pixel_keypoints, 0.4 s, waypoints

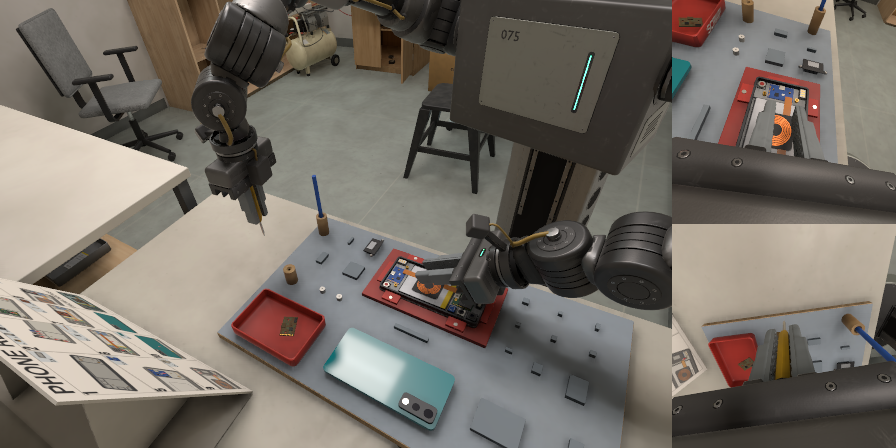R -137 -19 678, 11 75 65, 46 -62 64, 14. L 151 77 640, -66 16 74, 53 -60 60, 20. Camera 552, -10 -75 -65

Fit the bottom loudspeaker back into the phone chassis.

R402391502417487508423476495 L596482574562510587545548562
